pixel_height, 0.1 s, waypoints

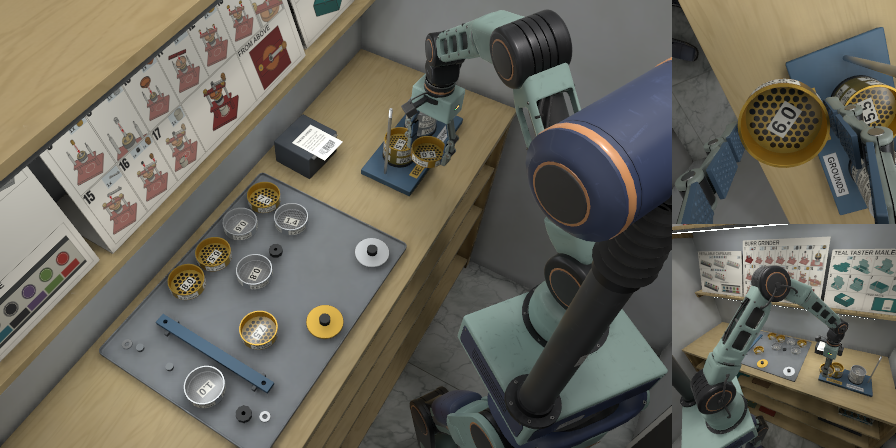R 211 1101 1021, 0 100 -1, -79 1 61, 79. Base. Camera 1252, 0 81 59, 100 0 0

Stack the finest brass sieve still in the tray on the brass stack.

R410125151501517499493 B500500500
